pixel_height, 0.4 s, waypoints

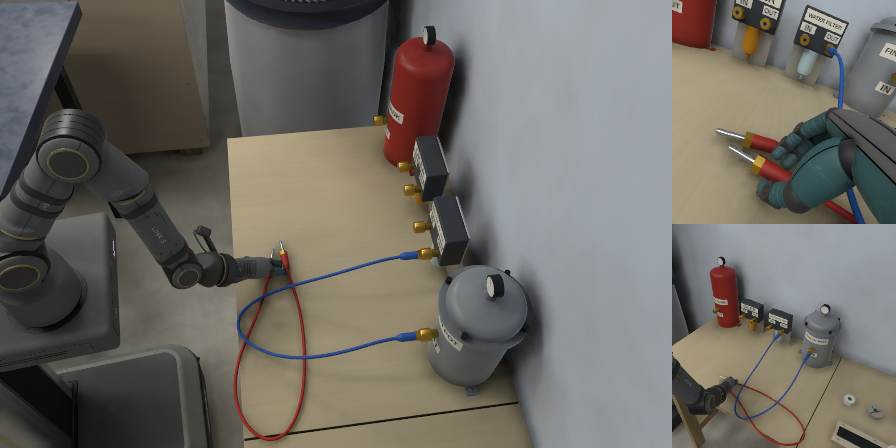R -113 1115 653, 22 87 43, 98 -19 -11, 24, tips 14 22 104, 18 58 105, 3 58 105. Base. Camera 1130, 2 82 57, 100 -3 0

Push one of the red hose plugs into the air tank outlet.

R268267012500501500490t499503500i500494500m500492500 B500500500
